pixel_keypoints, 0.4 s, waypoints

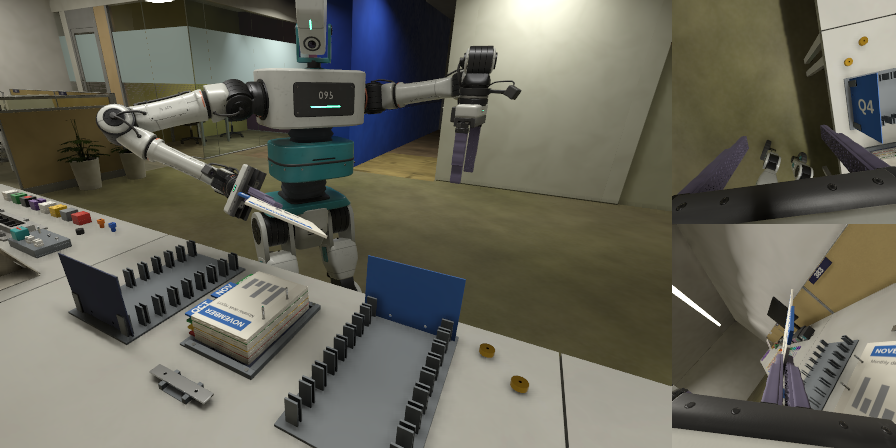R -136 -36 771, 64 30 -71, -40 91 3, 4. L 323 -131 894, -1 93 38, -53 31 -79, 128. Base. Camera 512, 1 -93 -38

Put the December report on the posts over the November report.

R429467566443480551440491554 L632350500 B500500500
